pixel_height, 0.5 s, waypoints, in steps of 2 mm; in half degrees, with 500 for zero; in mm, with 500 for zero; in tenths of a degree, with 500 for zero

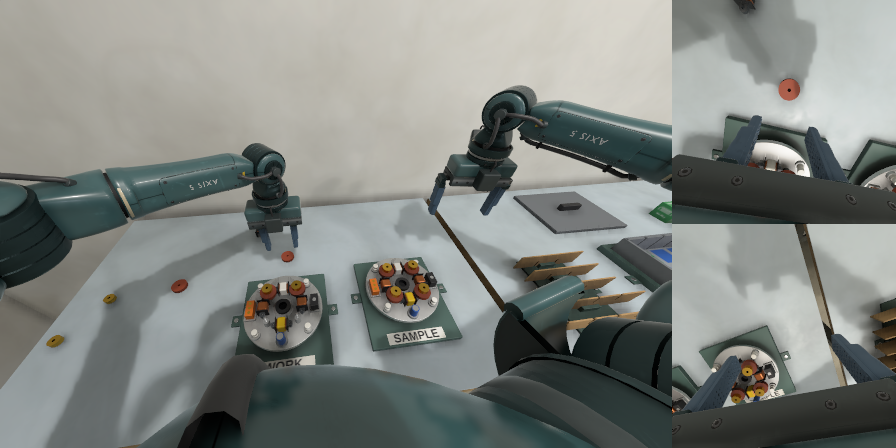R 280 319 397, -1 100 0, 100 1 -1, 110. L -131 403 368, 0 100 -1, 99 0 16, 53. Base. Camera 1295, 0 68 74, 100 0 0

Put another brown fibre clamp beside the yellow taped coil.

R458208488500499500500 L284244425501501500500 B500500500
